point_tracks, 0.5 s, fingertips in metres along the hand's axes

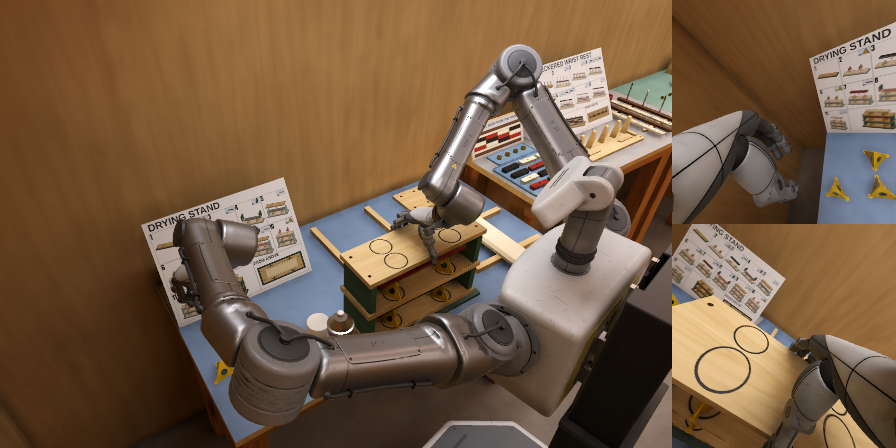R 203 60 1300, -2 77 64, -53 -55 64, 104, tips 8 -15 129, 28 128 125, 9 126 127, -13 128 122. L -283 166 1087, 1 78 62, 96 18 -24, 39, tips 14 -23 134, 26 -78 135, 7 -79 135, -10 -43 71. Base. Camera 1085, -1 -78 -62
0: (419.6, 209.7, 1.223)
1: (429.6, 260.7, 1.260)
2: (399.0, 232.9, 1.340)
3 thumb: (0.008, -0.015, 0.129)
4 index: (0.028, 0.128, 0.125)
5 middle: (0.009, 0.126, 0.127)
6 ring: (-0.013, 0.128, 0.122)
10: (192.9, 259.0, 1.013)
11: (215.7, 303.1, 1.080)
12: (191.1, 297.3, 1.094)
13 thumb: (0.014, -0.023, 0.134)
14 index: (0.026, -0.078, 0.135)
15 middle: (0.007, -0.079, 0.135)
16 ring: (-0.010, -0.043, 0.071)
base: (0.000, 0.000, 0.000)

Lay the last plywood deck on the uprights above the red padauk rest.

0: (419.8, 213.1, 1.228)
1: (429.4, 263.7, 1.266)
2: (399.1, 235.6, 1.345)
3 thumb: (0.005, 0.019, 0.134)
4 index: (0.028, 0.113, 0.130)
5 middle: (0.008, 0.115, 0.130)
6 ring: (-0.013, 0.125, 0.123)
10: (193.1, 258.9, 1.012)
11: (215.7, 303.1, 1.080)
12: (191.3, 297.3, 1.094)
15 middle: (0.007, -0.078, 0.135)
